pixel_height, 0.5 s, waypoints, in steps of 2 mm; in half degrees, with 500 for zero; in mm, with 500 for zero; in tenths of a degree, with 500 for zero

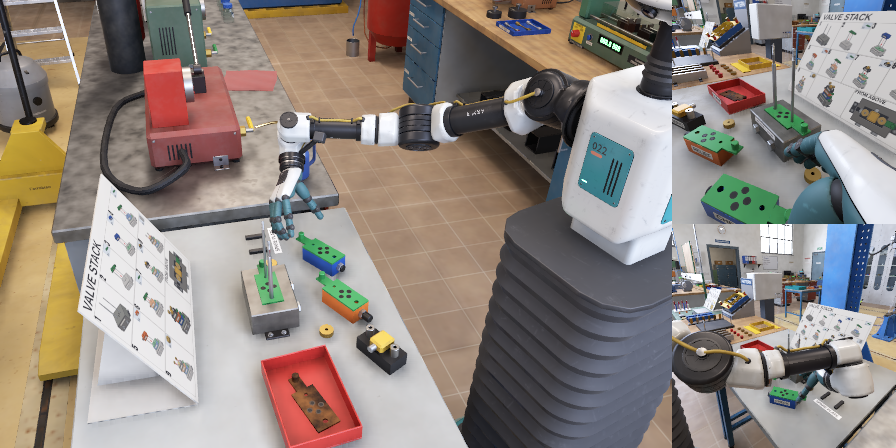R -59 818 1159, 44 79 -43, -59 -10 -80, 96, tips 15 -12 123, 21 105 124, 4 106 125, -13 106 121, -28 103 103. Base. Camera 1725, 1 58 82, 100 -2 0

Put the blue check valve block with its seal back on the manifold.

R311236440501501500479t500514501i500488501m500490500r500486500l500490505 B500500500
